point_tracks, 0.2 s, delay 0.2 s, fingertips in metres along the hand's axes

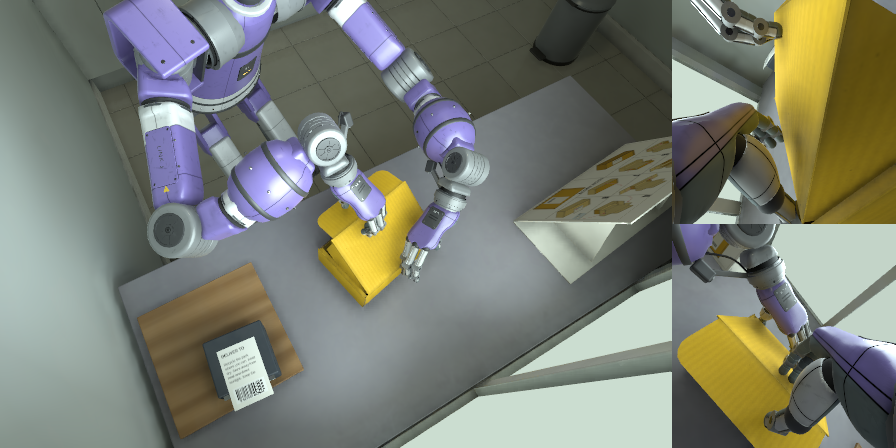R 46 -24 864, -13 35 93, 83 55 -9, 48, tips 15 16 125, 22 80 125, 4 78 125, -13 79 122. L 188 75 927, 10 71 69, 73 -53 43, 86, tips 14 4 124, 21 -97 125, 4 -97 125, -13 -98 122. Base. Camera 935, 3 -42 -91
0: (369.7, 186.0, 0.753)
1: (343.6, 202.4, 0.867)
2: (371.4, 220.4, 0.861)
3 thumb: (0.015, 0.016, 0.125)
4 index: (0.022, 0.080, 0.125)
5 middle: (0.004, 0.078, 0.125)
6 ring: (-0.013, 0.079, 0.122)
10: (422.9, 217.5, 0.844)
11: (435.9, 243.7, 0.950)
12: (404.7, 270.9, 0.904)
13 thumb: (0.014, 0.004, 0.124)
14 index: (0.021, -0.097, 0.125)
15 middle: (0.004, -0.097, 0.125)
16 ring: (-0.013, -0.098, 0.122)
base: (0.000, 0.000, 0.000)

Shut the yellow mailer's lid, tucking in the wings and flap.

0: (362.3, 183.1, 0.759)
1: (343.2, 204.2, 0.875)
2: (371.1, 220.4, 0.861)
4 index: (0.021, 0.077, 0.125)
5 middle: (0.004, 0.078, 0.126)
6 ring: (-0.013, 0.078, 0.122)
10: (422.6, 217.5, 0.844)
11: (435.6, 243.8, 0.950)
12: (404.3, 270.8, 0.904)
13 thumb: (0.016, 0.004, 0.124)
14 index: (0.021, -0.098, 0.126)
15 middle: (0.004, -0.098, 0.125)
